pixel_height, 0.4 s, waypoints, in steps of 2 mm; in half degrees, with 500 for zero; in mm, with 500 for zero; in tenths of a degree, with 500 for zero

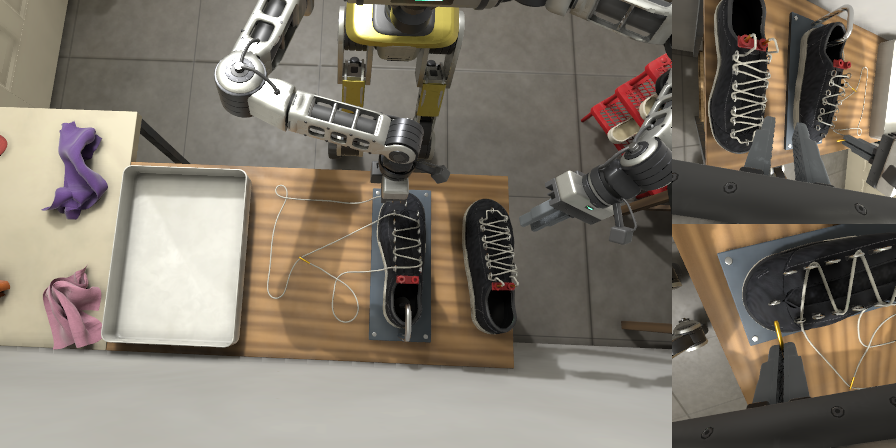R 104 894 229, -1 98 -19, -4 -19 -98, 3. L 360 793 149, -51 82 -27, -86 -47 21, 20. Base. Camera 1866, -1 98 18, 100 1 0

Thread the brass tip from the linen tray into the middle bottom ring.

R387199471500500500498 L531221536 B500500500
